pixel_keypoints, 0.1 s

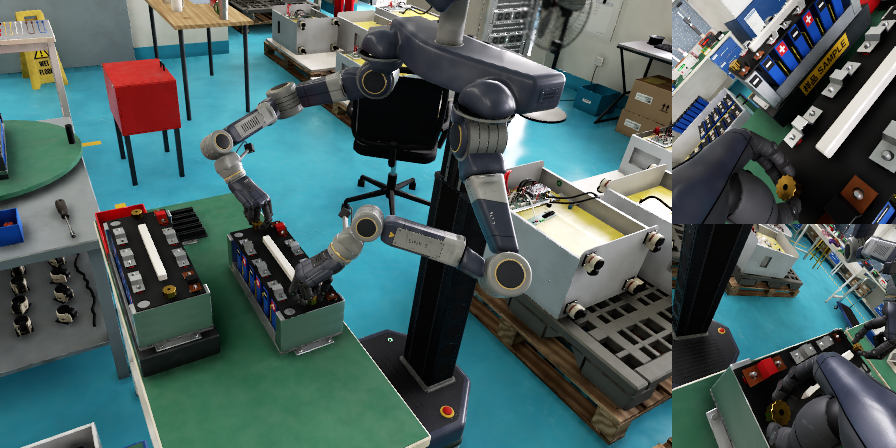R -216 -3 1481, -5 84 54, 86 31 -40, 20, tips 15 29 124, 24 63 125, 6 63 125, -9 40 59, -21 40 53. L -56 169 1240, -5 83 55, 98 -6 17, 19, tips 16 -30 124, 23 -64 125, 6 -64 124, -10 -40 59, -21 -40 54. Base. Camera 962, 6 -83 -55

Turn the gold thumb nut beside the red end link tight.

R420440500419493500424499500t502517494i498491497m500493497r500501499l500501499 L476546499480610495469607504t502473490i498516495m500512495r500499499l500499499 B500500500
